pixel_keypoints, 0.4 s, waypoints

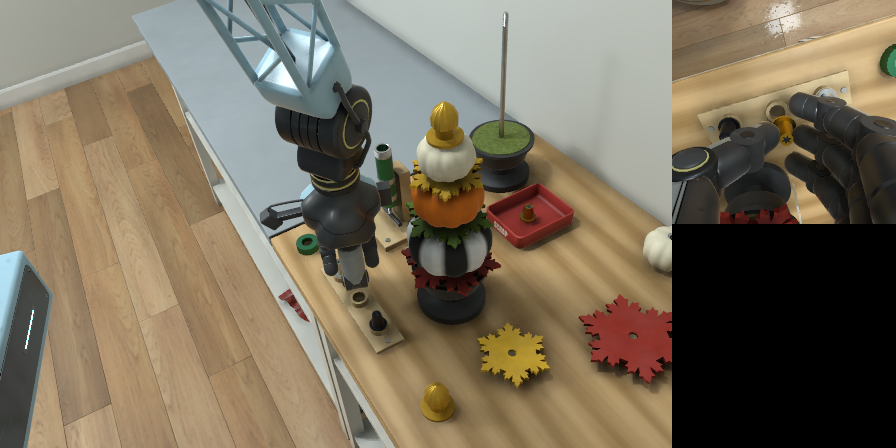R 23 62 887, 13 65 75, -15 -73 67, 10, tips 0 -16 175, 30 12 177, 0 17 178, -30 12 177. Camera 730, -15 -72 -68

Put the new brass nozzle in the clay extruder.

R497353479509460483504447476t500505498i500500500m500493498
